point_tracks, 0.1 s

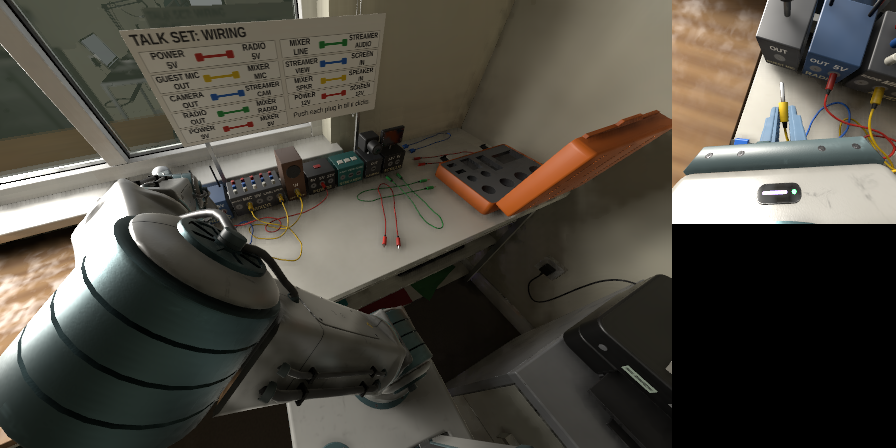R -368 16 602, -36 31 88, 68 -56 48, 12. Base. Camera 547, 0 -66 -75
0: (189.0, 213.1, 0.497)
1: (192.5, 232.3, 0.595)
2: (204.0, 225.6, 0.610)
base: (0.000, 0.000, 0.000)

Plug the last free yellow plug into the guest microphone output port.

0: (170.9, 213.9, 0.503)
1: (185.2, 227.7, 0.611)
2: (193.0, 224.7, 0.618)
